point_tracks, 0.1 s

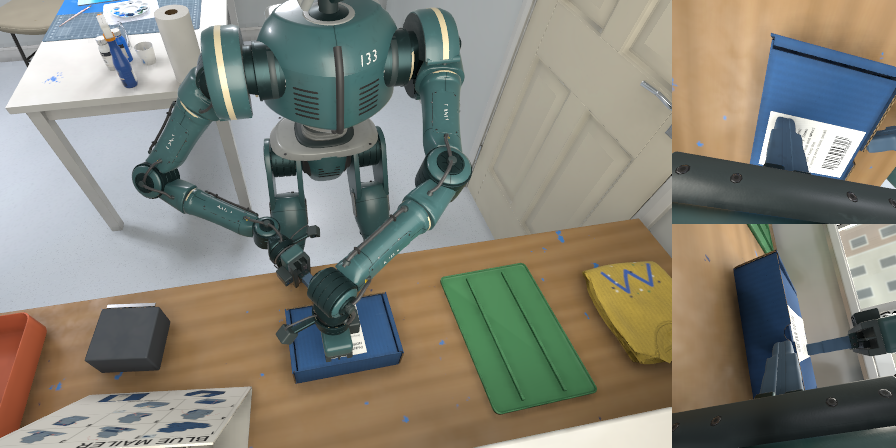R -26 161 866, 66 67 -34, 3 -48 -87, 0. L -4 239 774, 1 64 77, -19 -75 63, 0. Base. Camera 1576, 0 -62 -79
0: (288.9, 258.2, 0.907)
1: (323.0, 298.3, 0.875)
2: (323.0, 295.3, 0.857)
10: (332.1, 317.5, 0.682)
11: (331.9, 340.9, 0.780)
12: (333.9, 350.6, 0.768)
base: (0.000, 0.000, 0.000)

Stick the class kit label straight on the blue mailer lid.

0: (289.0, 258.9, 0.906)
1: (323.0, 299.1, 0.874)
2: (323.1, 296.2, 0.856)
10: (328.4, 302.1, 0.708)
11: (328.7, 325.9, 0.807)
12: (330.5, 335.3, 0.794)
